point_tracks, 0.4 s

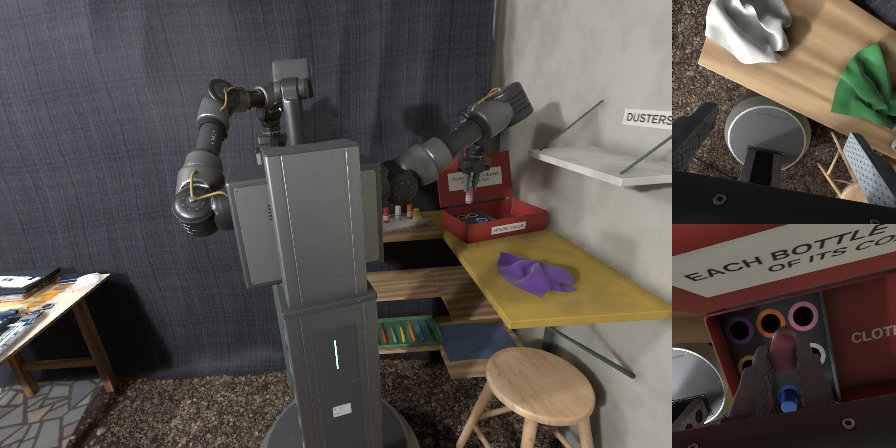R 516 -138 1334, 4 88 47, 97 -15 19, 21. L -229 -221 1345, 9 93 36, 97 -17 20, 110. Base. Camera 548, -8 -93 -36
0: (473.7, 157.0, 1.277)
1: (464.2, 187.9, 1.330)
2: (473.8, 186.5, 1.337)
10: (271.4, 134.6, 1.302)
11: (292.7, 163.9, 1.358)
12: (259.2, 168.4, 1.332)
base: (0.000, 0.000, 0.000)

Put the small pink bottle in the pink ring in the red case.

0: (477.8, 160.4, 1.291)
1: (469.8, 190.6, 1.345)
2: (477.0, 189.5, 1.351)
10: (271.4, 134.7, 1.303)
11: (292.7, 164.0, 1.358)
12: (259.2, 168.4, 1.332)
